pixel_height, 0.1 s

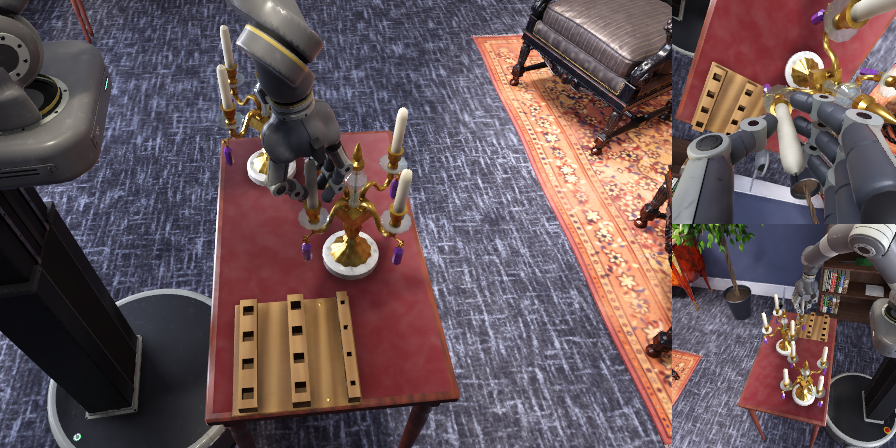R -30 610 577, 11 99 10, 84 -14 53, 14, tips 0 -19 175, 30 15 177, 0 19 178, -30 14 177. Base. Camera 917, 2 78 63, 100 -2 0

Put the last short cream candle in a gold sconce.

R309188298500500500486t500503499i500500500m500495498r500500500 B500500500
